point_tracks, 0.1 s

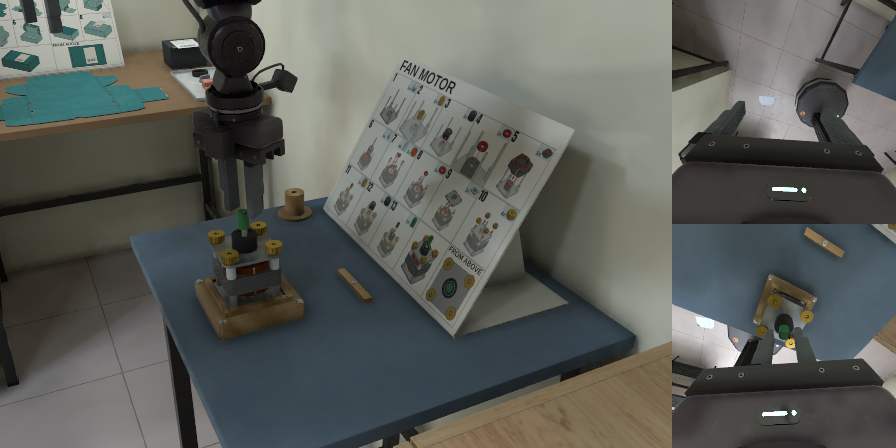R -121 -26 899, 1 89 46, 82 25 -51, 28. L -515 -357 1213, 0 89 45, 66 34 -67, 110. Base. Camera 546, 0 -89 -46
0: (235.5, 113.9, 0.844)
1: (228.3, 198.4, 0.911)
2: (256.3, 207.2, 0.886)
10: (27.6, -53.9, 1.159)
11: (55.5, 25.1, 1.170)
12: (28.1, 14.3, 1.257)
base: (0.000, 0.000, 0.000)

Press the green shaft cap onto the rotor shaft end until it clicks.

0: (234.4, 108.5, 0.840)
1: (227.2, 193.7, 0.907)
2: (255.3, 202.5, 0.883)
10: (27.4, -53.9, 1.159)
11: (55.4, 25.1, 1.170)
12: (28.0, 14.3, 1.257)
